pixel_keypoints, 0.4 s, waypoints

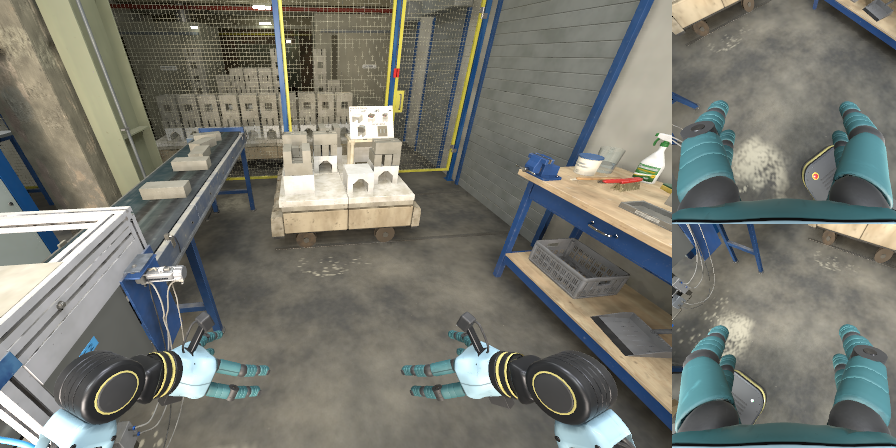R 190 258 521, -40 30 87, 83 -29 48, 112, tips 19 -66 131, 19 66 131, -19 66 131, -19 -66 131. L -192 258 521, 40 30 87, 83 29 -48, 112, tips 19 66 131, 19 -66 131, -19 -66 131, -19 66 131. Base. Head 0 31. Camera 1004, 0 -85 -52

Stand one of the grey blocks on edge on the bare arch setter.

R656718501t500500500i500500500m500500500r500500500 L341718501t500500500i500500500m500500500r500500500 B545496509
